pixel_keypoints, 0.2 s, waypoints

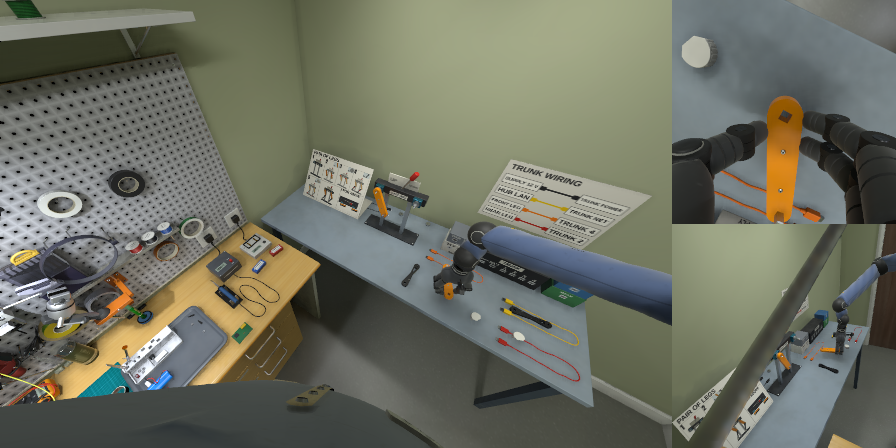R 487 283 965, 14 65 75, -96 -9 26, 32, tips 0 -27 175, 15 27 177, -15 27 178. Base. Camera 959, -1 -69 -73

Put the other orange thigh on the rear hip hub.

R614571502616589505607591499t500529487i500476492m500477492 B500500500
